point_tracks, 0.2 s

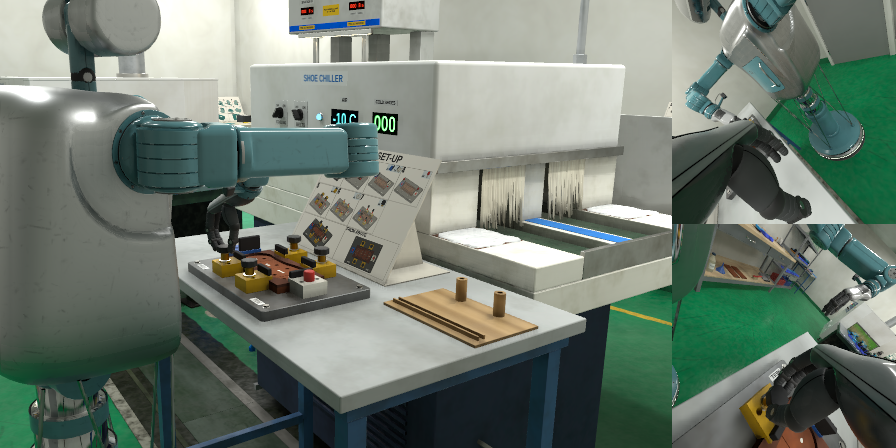R -239 46 1376, 1 97 23, -75 -15 64, 23, tips 15 28 124, 24 67 125, 7 67 125. L -500 -80 1613, -1 97 22, -40 -21 89, 64, tips 15 -7 124, 21 -87 126, 4 -86 125. Base. Camera 442, 1 -97 -23
0: (221.6, 189.6, 1.349)
1: (230.6, 246.2, 1.362)
2: (217.7, 242.8, 1.390)
3: (0.015, 0.028, 0.124)
4: (0.024, 0.067, 0.125)
5: (0.007, 0.067, 0.125)
10: (134.4, 143.7, 1.587)
11: (135.2, 188.6, 1.651)
12: (139.3, 194.1, 1.576)
13: (0.015, -0.007, 0.124)
14: (0.021, -0.087, 0.126)
15: (0.004, -0.086, 0.125)
base: (0.000, 0.000, 0.000)

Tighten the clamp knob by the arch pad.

0: (221.8, 189.7, 1.348)
1: (226.1, 246.1, 1.363)
2: (221.8, 243.1, 1.387)
3: (0.017, 0.047, 0.119)
4: (0.023, 0.058, 0.123)
5: (0.006, 0.058, 0.122)
10: (134.3, 143.6, 1.587)
11: (135.1, 188.5, 1.651)
12: (139.2, 194.0, 1.576)
